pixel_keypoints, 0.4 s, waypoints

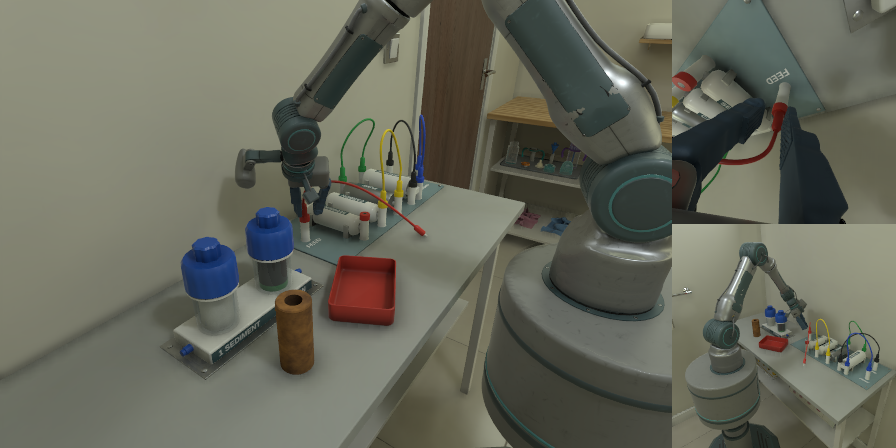R -77 -35 944, -3 56 83, -100 5 -6, 25. Base. Camera 508, 0 -89 -46

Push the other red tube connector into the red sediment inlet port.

R530431501541485497515502475 B500500500
